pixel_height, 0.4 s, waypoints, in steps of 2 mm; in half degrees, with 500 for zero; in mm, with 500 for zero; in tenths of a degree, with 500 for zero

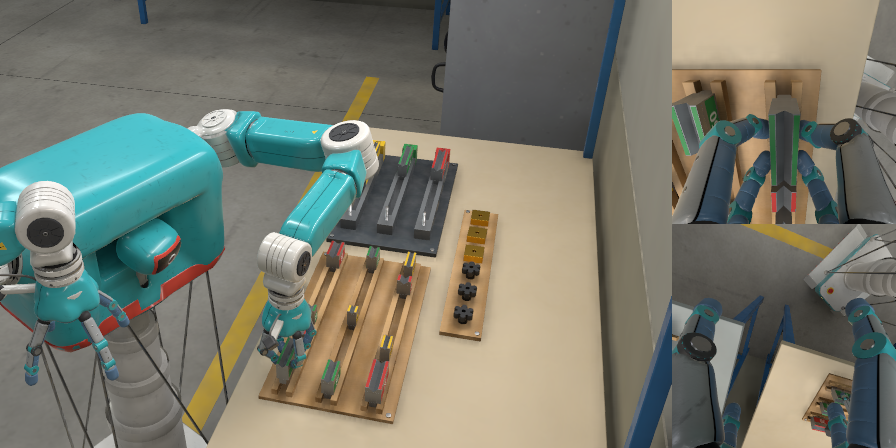R -353 727 769, 0 100 0, 64 1 77, 126, tips 0 -73 123, 72 0 123, 0 72 123, -72 0 123. L -87 947 983, -1 100 0, -86 -1 -51, 28, tips 0 21 122, 21 0 122, 0 -21 122, -21 0 123. Base. Camera 1871, 0 56 83, 100 0 0

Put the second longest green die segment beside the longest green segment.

R078346572 L295316490500500500485t500475485i465499475m500535475r538499472 B500500500
